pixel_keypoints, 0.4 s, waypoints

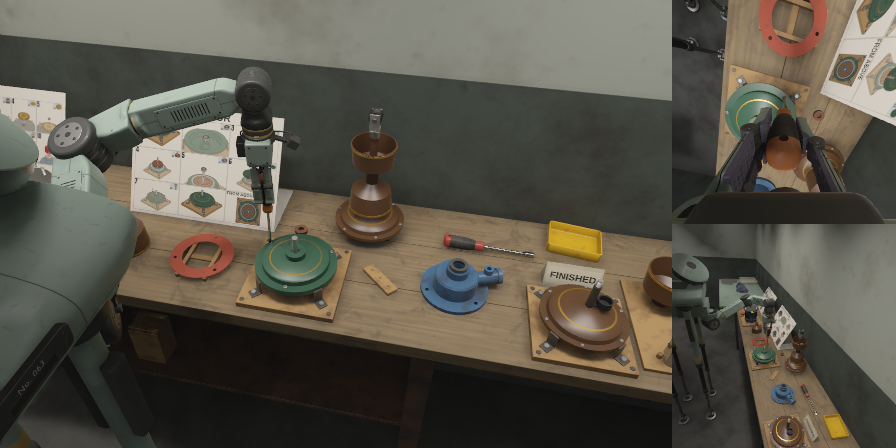R -161 -75 1177, -1 76 65, -5 -65 76, 30. Base. Camera 934, 1 -76 -65

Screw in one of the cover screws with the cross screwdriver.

R424381503420454511435444495 B500500500
